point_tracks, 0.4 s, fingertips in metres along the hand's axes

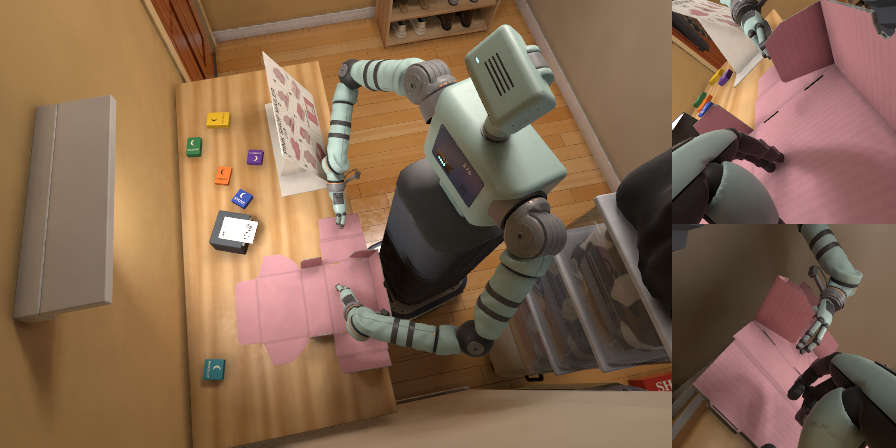R 14 -11 1395, -3 63 77, 8 77 -63, 28, tips 13 11 91, 13 68 91, 5 36 62. L 40 249 1288, 0 36 93, 46 83 -32, 81, tips 13 8 103, 18 -89 104, 3 -90 105. Base. Camera 1300, -2 -38 -93
0: (340.5, 196.3, 1.302)
1: (338.5, 214.6, 1.410)
2: (339.7, 225.4, 1.380)
3 thumb: (0.013, 0.011, 0.091)
4 index: (0.013, 0.068, 0.091)
5 middle: (0.005, 0.036, 0.062)
10: (348.6, 293.3, 1.176)
11: (355.1, 314.8, 1.272)
12: (340.2, 286.9, 1.304)
13 thumb: (0.013, 0.008, 0.103)
14 index: (0.018, -0.089, 0.104)
15 middle: (0.003, -0.090, 0.105)
base: (0.000, 0.000, 0.000)

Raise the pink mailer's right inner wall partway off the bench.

0: (340.1, 197.6, 1.309)
1: (338.3, 215.7, 1.417)
2: (339.5, 226.3, 1.387)
4 index: (0.014, 0.067, 0.091)
10: (347.7, 293.2, 1.187)
11: (355.1, 315.1, 1.281)
12: (340.3, 287.6, 1.316)
13 thumb: (0.014, 0.006, 0.103)
14 index: (0.018, -0.089, 0.105)
15 middle: (0.001, -0.095, 0.106)
